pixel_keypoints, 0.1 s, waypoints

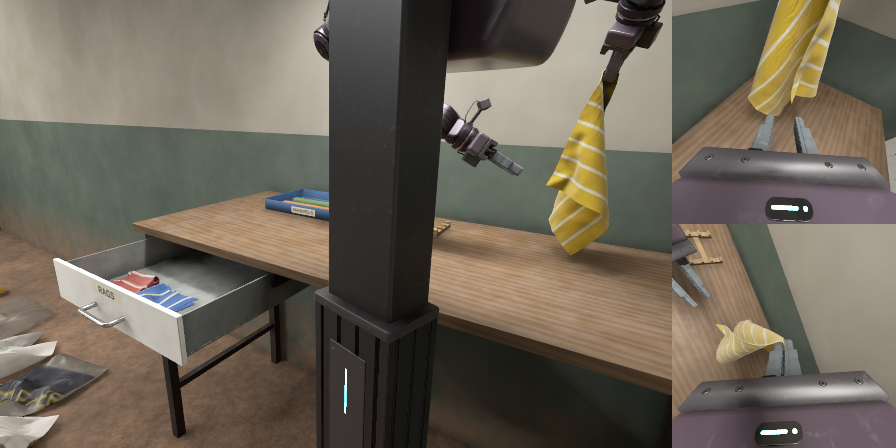R 577 -315 826, 20 55 81, 67 -68 30, 2. L 418 -128 926, 83 56 -6, -18 16 -97, 29. Base. Camera 1202, 0 -96 -28

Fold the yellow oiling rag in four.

R795192500770278501774272499 L636379505683417496678418497 B501500500
